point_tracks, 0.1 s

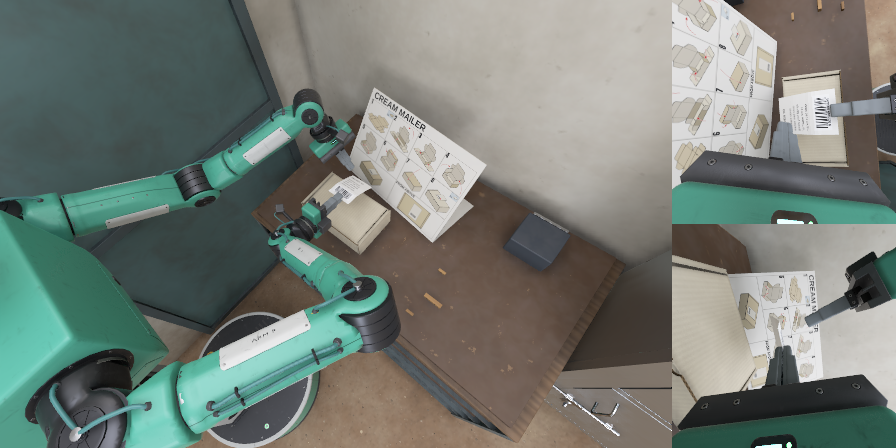R 6 -74 932, 66 -63 41, -3 -57 -82, 0. L 37 -167 923, 50 53 69, -77 64 6, 0. Base. Camera 1004, -14 -45 -88
0: (308.1, 223.5, 0.882)
1: (337.2, 199.3, 0.940)
2: (337.0, 194.9, 0.923)
10: (326.4, 133.7, 0.840)
11: (345.4, 166.4, 0.923)
12: (350.8, 161.8, 0.922)
base: (0.000, 0.000, 0.000)

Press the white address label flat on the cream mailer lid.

0: (308.2, 223.3, 0.883)
1: (337.3, 199.1, 0.941)
2: (337.2, 194.7, 0.924)
10: (326.6, 133.6, 0.841)
11: (345.5, 166.2, 0.924)
12: (350.9, 161.6, 0.923)
base: (-0.004, 0.017, -0.034)
